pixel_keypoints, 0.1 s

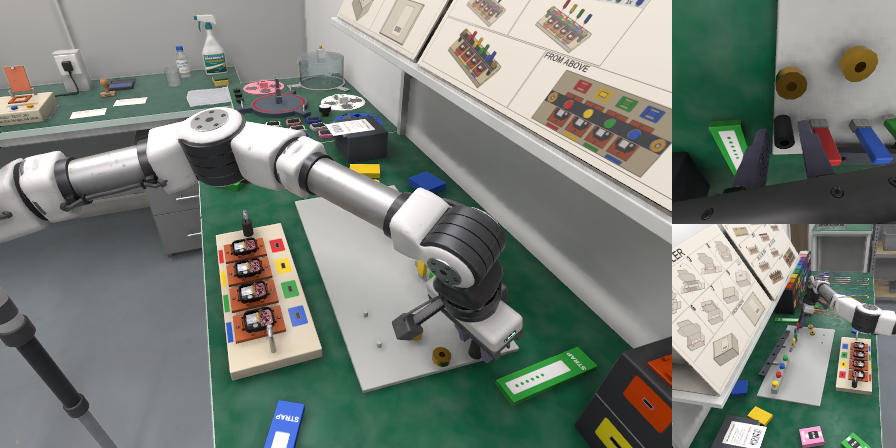R 197 165 564, 31 64 70, -53 -50 69, 30. Base. Camera 506, -2 -80 -59

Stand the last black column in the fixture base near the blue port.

R632610499650688509630661491
